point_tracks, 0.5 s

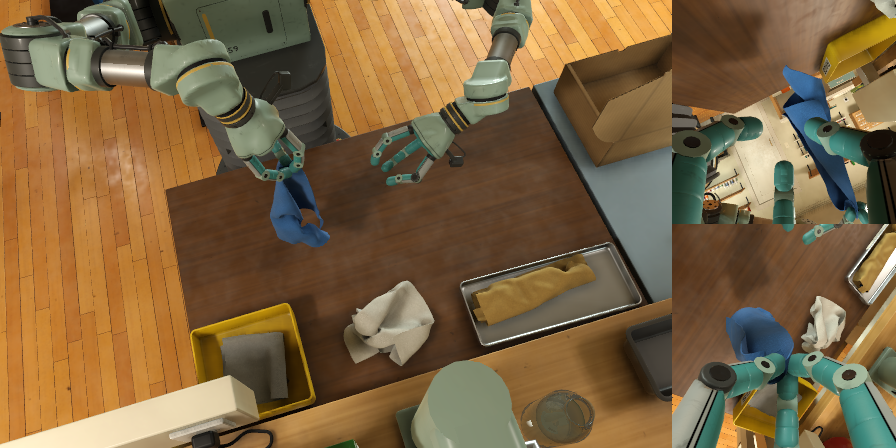R -81 -98 937, 41 43 81, 37 73 -58, 2, tips 0 -7 145, 7 7 146, -6 7 146. L 101 -112 1127, -76 55 34, 41 82 -40, 41, tips 0 28 147, 25 -14 147, -25 -14 147. Base. Camera 1953, -7 -41 -91
0: (248.9, 123.1, 0.841)
1: (284.7, 160.1, 0.943)
2: (288.8, 168.7, 0.931)
3: (0.000, -0.007, 0.145)
4: (0.007, 0.007, 0.146)
5: (-0.006, 0.007, 0.146)
10: (434.1, 131.4, 1.087)
11: (392.0, 179.3, 1.115)
12: (378.5, 155.9, 1.139)
13: (0.000, 0.028, 0.147)
14: (0.025, -0.014, 0.147)
15: (-0.025, -0.014, 0.147)
base: (0.000, 0.000, 0.000)

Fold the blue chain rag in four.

0: (248.5, 123.3, 0.840)
1: (283.2, 161.8, 0.942)
2: (289.9, 167.3, 0.931)
3: (0.000, 0.004, 0.139)
4: (0.002, 0.001, 0.143)
5: (-0.003, 0.002, 0.143)
10: (429.7, 145.0, 1.088)
11: (382.2, 187.4, 1.111)
12: (371.5, 162.9, 1.136)
13: (0.000, 0.029, 0.147)
